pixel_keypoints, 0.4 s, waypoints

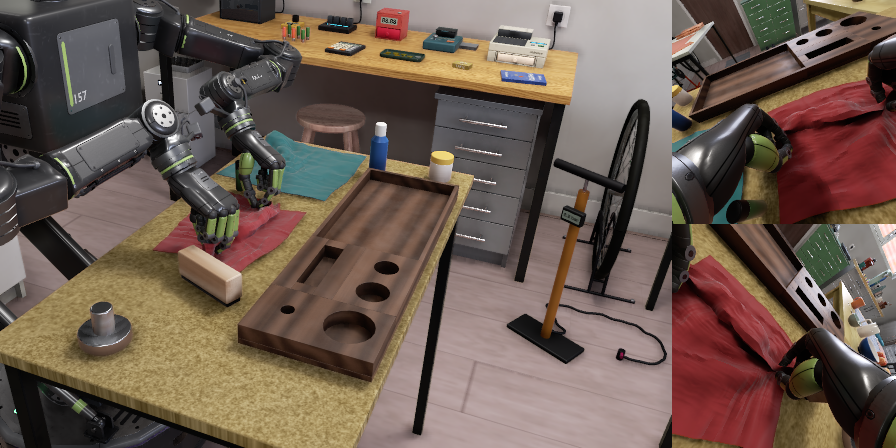R -202 40 1064, -9 93 36, 95 19 -25, 0, tips 14 38 122, 17 54 121, 7 44 68, -10 40 60, -21 40 55. L -150 -39 1215, -14 98 17, -95 -18 25, 0, tips 17 -43 120, 18 -52 121, 7 -43 70, -9 -40 63, -21 -39 56. Base. Camera 574, 5 -87 -48

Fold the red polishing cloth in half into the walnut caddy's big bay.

R382436498374536499385539499t504528488i504479490m500500496r500501497l500502497 L430375499418468500428470500t503476488i504520490m500500495r500500495l500500497 B500500500
